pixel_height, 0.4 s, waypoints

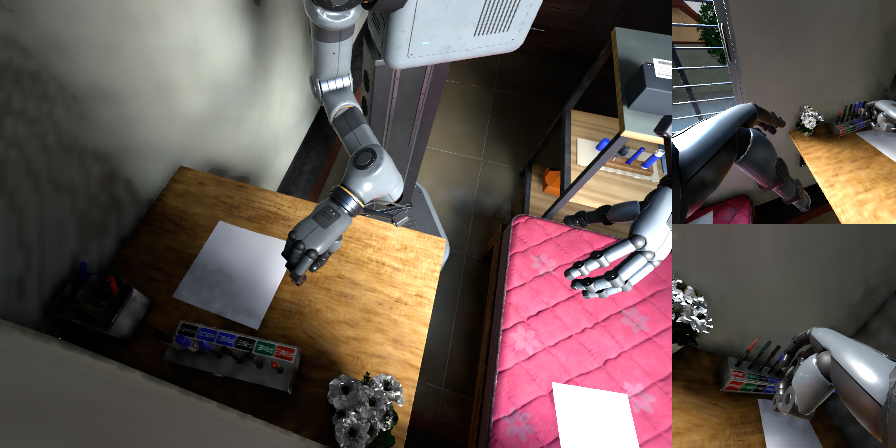R -65 592 246, -36 85 -38, -60 -53 -60, 10, tips 17 28 108, 26 65 109, 6 44 74, -13 40 67. L 358 488 245, -63 77 7, 33 18 92, 96, tips 17 13 122, 29 -106 123, 6 -107 125, -18 -107 121. Base. Camera 754, -1 86 51, 100 1 0

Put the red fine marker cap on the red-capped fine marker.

R314246130503539467499t500500500i500500500m500500500r500500500 L574246265500500500500 B500500500
